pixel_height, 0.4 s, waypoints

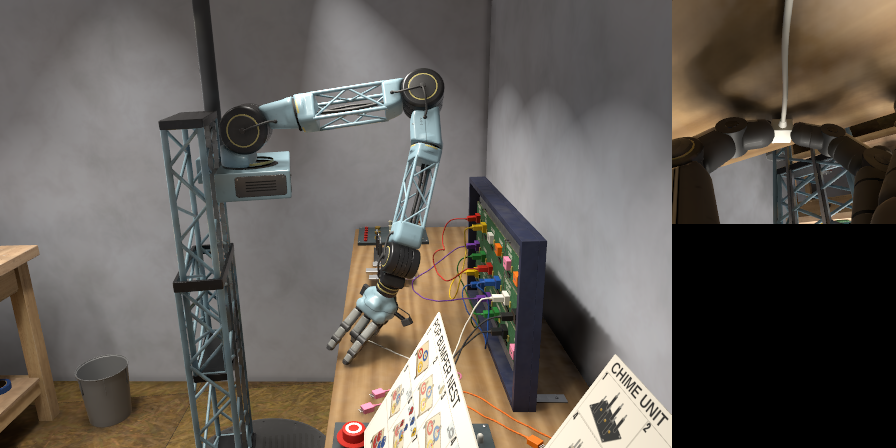R 41 735 1364, -37 91 20, -61 -7 -79, 14, tips 0 -21 157, 30 110 168, 0 16 159, -30 107 170. Base. Camera 753, -1 28 96, 100 5 0

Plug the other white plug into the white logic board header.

R364323063513472493486t500510495i500488507m500485492r500489505
